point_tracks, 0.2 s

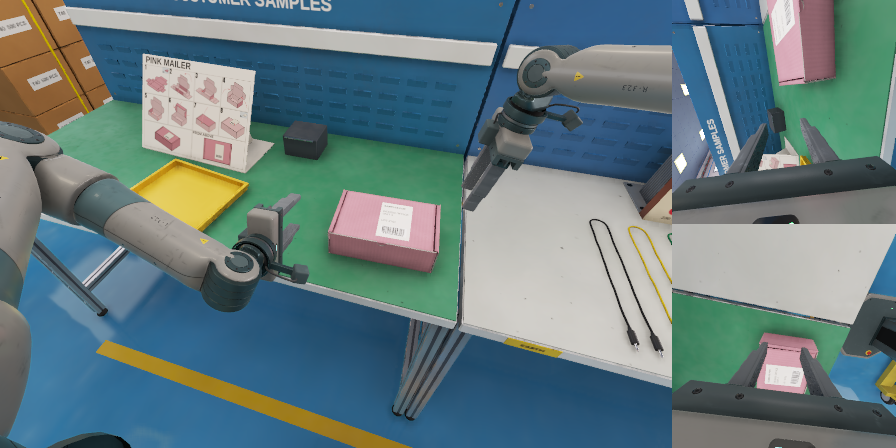R 286 -64 679, -17 66 73, -25 69 -68, 60. L -92 -23 689, 23 -41 89, -8 90 43, 60. Base. Head 14 45. Camera 609, 0 -70 -71
0: (499.7, 145.8, 0.591)
1: (468.0, 181.6, 0.706)
2: (469.6, 205.2, 0.651)
10: (269.7, 236.9, 0.582)
11: (291.9, 228.7, 0.706)
12: (292.7, 195.1, 0.671)
base: (0.000, 0.000, 0.000)
head: (0.245, 0.787)

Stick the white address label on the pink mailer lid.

0: (503.3, 145.0, 0.591)
1: (471.2, 181.0, 0.706)
2: (473.2, 204.5, 0.651)
10: (269.8, 236.9, 0.583)
11: (292.0, 228.7, 0.706)
12: (292.8, 195.1, 0.672)
